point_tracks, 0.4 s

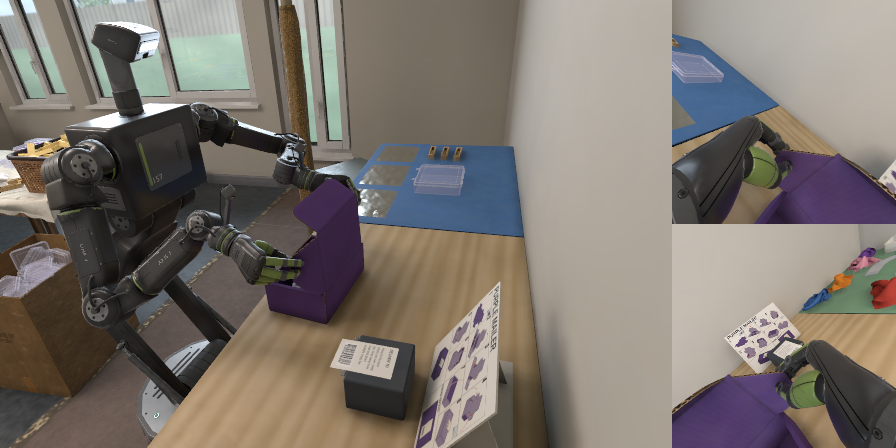R -86 89 877, 91 26 33, 19 44 -88, 0, tips 15 42 123, 27 52 125, 7 56 125, -10 42 56, -22 41 51. L 48 -57 1130, 53 70 -47, -83 31 -47, 0, tips 13 -39 123, 21 -50 124, 8 -53 125, -10 -42 57, -22 -41 51. Base. Camera 658, -8 -88 -46
0: (238.8, 251.5, 0.838)
1: (293.9, 262.4, 0.886)
2: (294.9, 267.4, 0.868)
3: (0.015, 0.042, 0.123)
4: (0.027, 0.052, 0.125)
5: (0.007, 0.056, 0.125)
6: (-0.010, 0.042, 0.056)
7: (-0.022, 0.041, 0.051)
10: (329.4, 173.7, 1.187)
11: (349.4, 203.1, 1.125)
12: (355.3, 201.0, 1.135)
13: (0.013, -0.039, 0.123)
14: (0.021, -0.050, 0.124)
15: (0.008, -0.053, 0.125)
16: (-0.010, -0.042, 0.057)
17: (-0.022, -0.041, 0.051)
base: (0.000, 0.000, 0.000)

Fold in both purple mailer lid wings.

0: (240.6, 242.2, 0.880)
1: (294.4, 255.6, 0.912)
2: (294.0, 260.5, 0.895)
3: (0.021, 0.072, 0.107)
4: (0.019, 0.035, 0.117)
5: (0.005, 0.040, 0.116)
6: (-0.010, 0.043, 0.056)
7: (-0.021, 0.041, 0.051)
10: (316.5, 179.9, 1.166)
11: (341.0, 207.9, 1.109)
12: (346.4, 205.4, 1.120)
13: (0.021, -0.067, 0.109)
14: (0.019, -0.034, 0.117)
15: (0.005, -0.036, 0.115)
16: (-0.010, -0.042, 0.056)
17: (-0.021, -0.041, 0.052)
